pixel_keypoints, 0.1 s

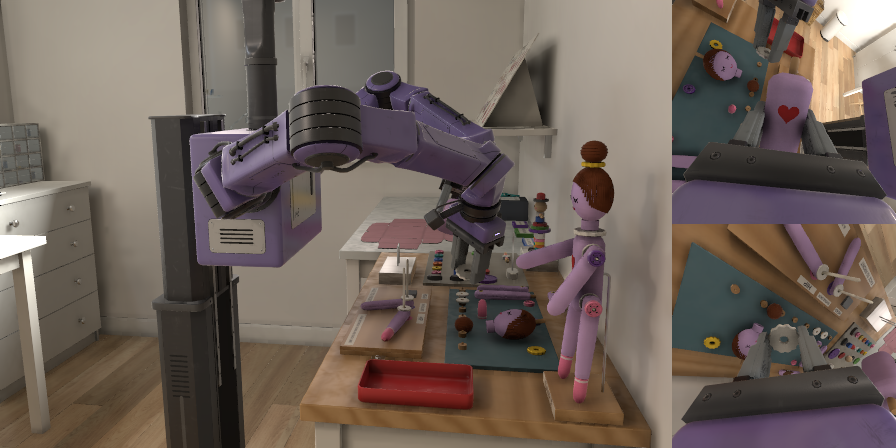R 240 81 1142, -1 82 58, -55 -49 68, 39. L 241 -15 1287, -36 76 -54, -93 -36 10, 51. Base. Camera 438, -2 -98 -19

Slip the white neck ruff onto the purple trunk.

R649443496637510533632498507 L630425500602479500630496501 B500500500
